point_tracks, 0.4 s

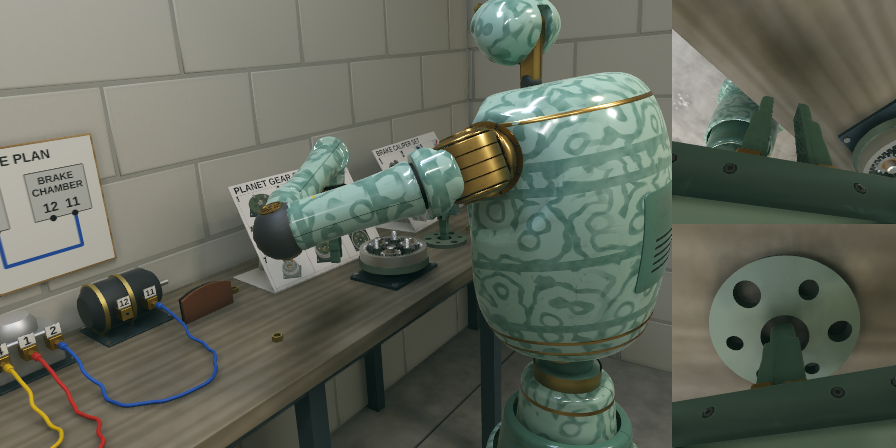R 330 42 1700, 10 95 28, 48 -30 83, 0. L 1 65 1206, 9 95 29, 12 -30 95, 22. Base. Camera 557, -9 -96 -28
0: (442.0, 198.7, 1.666)
1: (442.6, 237.9, 1.692)
2: (444.8, 235.8, 1.708)
10: (330.5, 199.6, 1.171)
11: (336.5, 250.0, 1.226)
12: (334.3, 256.9, 1.186)
base: (0.000, 0.000, 0.000)

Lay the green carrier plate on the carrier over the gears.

0: (442.2, 197.7, 1.666)
1: (440.3, 239.2, 1.674)
2: (446.8, 232.9, 1.725)
10: (330.5, 199.7, 1.171)
11: (336.5, 250.0, 1.226)
12: (334.2, 257.0, 1.186)
